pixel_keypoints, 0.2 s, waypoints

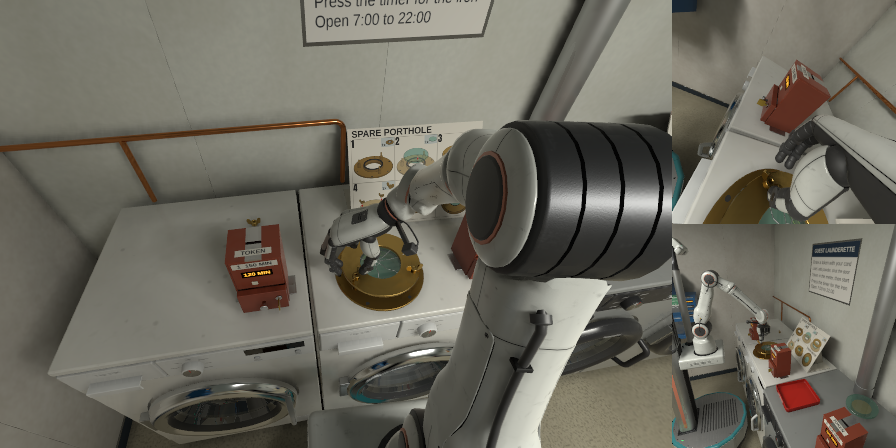R 37 110 807, 1 70 72, -99 -11 12, 41, tips 22 35 177, 34 97 178, 9 98 178, -14 57 94, -30 55 84. Base. Head -6 46. Camera 1587, 0 -70 -72

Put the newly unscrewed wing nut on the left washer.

R515516499523565501503560500t499501500i500501500m500500500r500500499l501500500 B500500500 E501500
